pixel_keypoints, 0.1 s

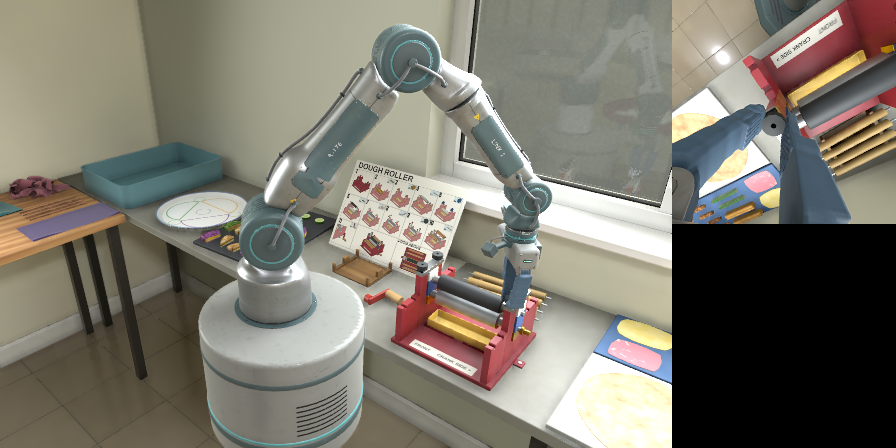R 386 161 1168, 0 90 44, -2 -44 90, 25. Base. Camera 838, 0 -90 -43

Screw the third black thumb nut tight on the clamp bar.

R682536499673612504675600494 B500500500
